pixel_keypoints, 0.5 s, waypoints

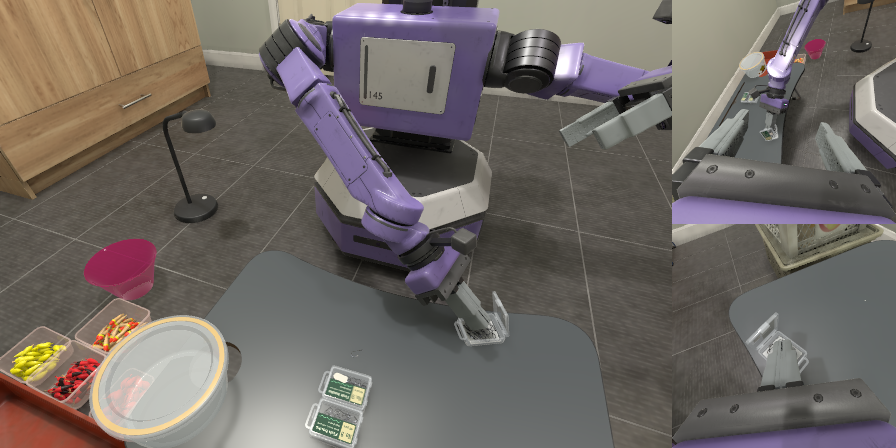R 216 146 559, 63 77 6, -59 53 -61, 0. L 343 -121 497, -82 50 28, 19 -24 95, 94. Camera 775, -2 -77 -64

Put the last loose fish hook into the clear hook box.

R594555502645633510638656494 L844286500
